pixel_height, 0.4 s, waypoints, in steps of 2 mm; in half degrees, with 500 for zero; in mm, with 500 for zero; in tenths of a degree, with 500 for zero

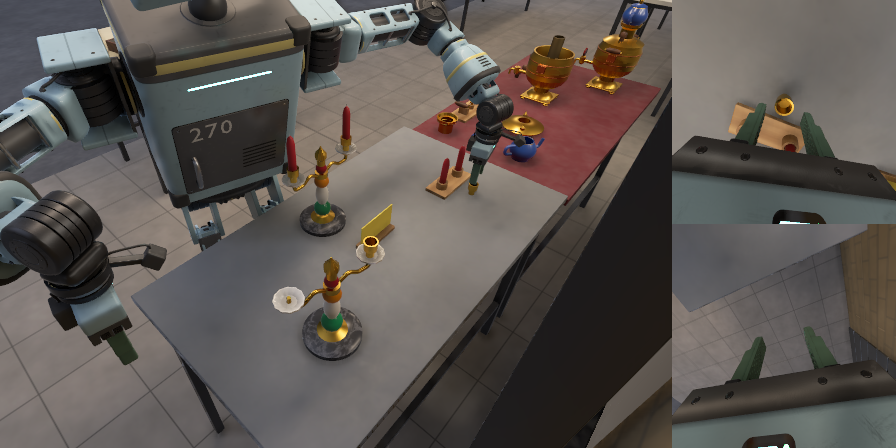R -308 523 325, 0 100 -1, 62 -1 -79, 54. L 415 733 1008, 0 100 1, -52 1 -86, 49. Base. Camera 1565, 0 68 73, 100 0 0

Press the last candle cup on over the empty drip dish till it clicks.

R119338521500500500500 L472185395500500499500 B500500500
